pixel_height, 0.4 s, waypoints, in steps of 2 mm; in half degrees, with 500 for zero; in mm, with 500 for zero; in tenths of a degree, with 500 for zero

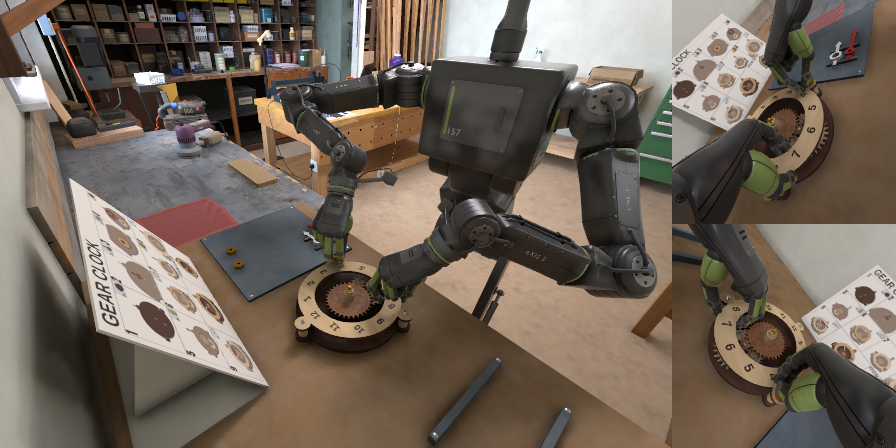R 14 452 566, 1 100 -1, -33 0 -94, 0, tips 23 50 119, 24 57 126, 6 60 125, -10 43 56, -22 42 51. L 125 467 453, -3 100 0, 100 3 -6, 26, tips 16 -28 124, 24 -69 125, 7 -69 125, -10 -43 56, -22 -42 51. Base. Camera 1362, 1 54 84, 100 -2 0

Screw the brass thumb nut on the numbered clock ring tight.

R336254454501509501501t496510495i497486495m499486493r500499500l501500500 L394297447499499500485t499487497i499510498m499511496r500500500l500500500 B500500500
